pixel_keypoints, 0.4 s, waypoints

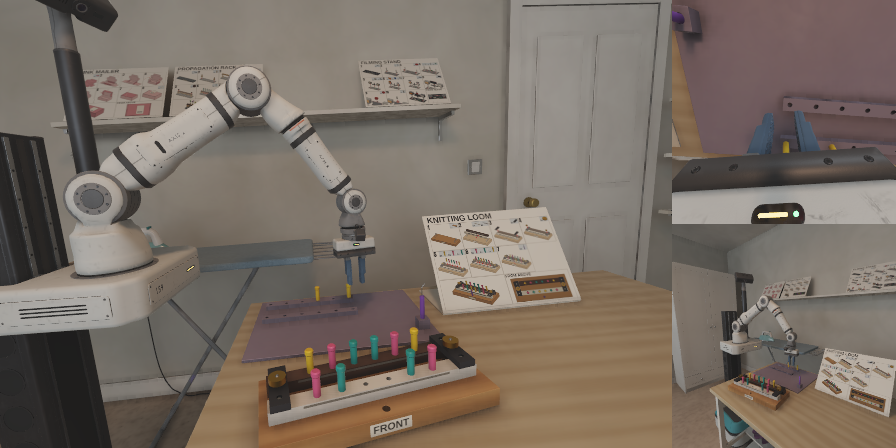R 57 158 872, 7 99 14, -97 10 -24, 25. Base. Camera 406, -6 -99 -15

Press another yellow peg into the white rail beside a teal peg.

R509519603518573601504576602 B500500500
